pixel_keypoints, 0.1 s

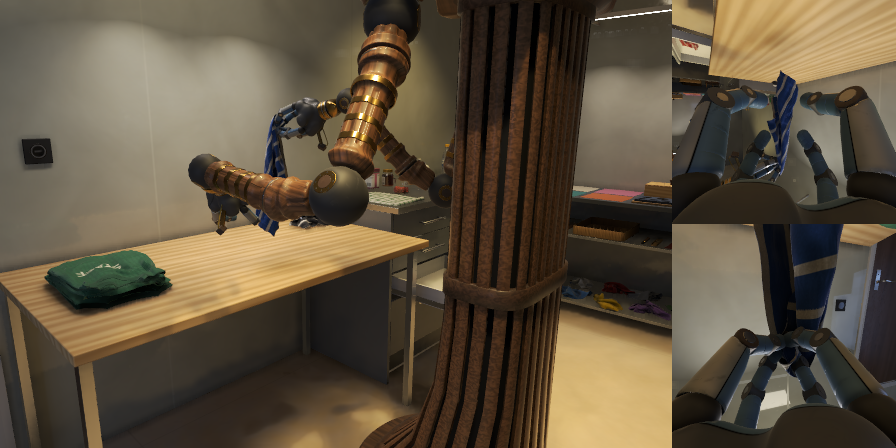R -193 -332 1641, -83 19 52, -53 -55 -65, 0, tips 0 -8 175, 11 -1 176, 0 11 176, -11 -1 176. L -269 -51 1393, 14 26 96, -75 66 -7, 70, tips 0 44 179, 44 0 178, 0 -45 178, -44 0 179. Base. Camera 1319, 0 -98 -22

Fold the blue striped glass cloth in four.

R471340500t500523482i463501469m500462468r537501468 L394453500396488500421457500t500500500i500500500m500500500r500500500 B500500500
